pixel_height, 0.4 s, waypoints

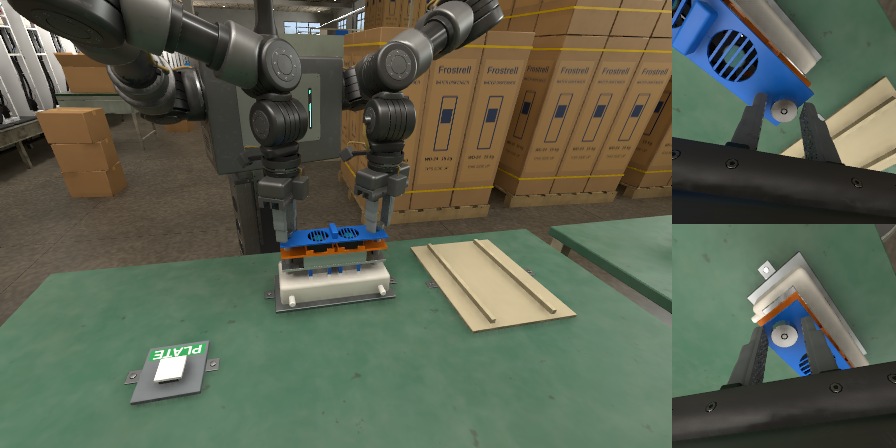R -93 311 533, 0 100 0, 25 0 97, 35. L 95 311 571, 0 100 0, 73 0 68, 35. Base. Camera 472, 1 48 88, 100 -2 0

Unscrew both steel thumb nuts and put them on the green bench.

R285230161500613501500 L377222161500614500500 B500500500
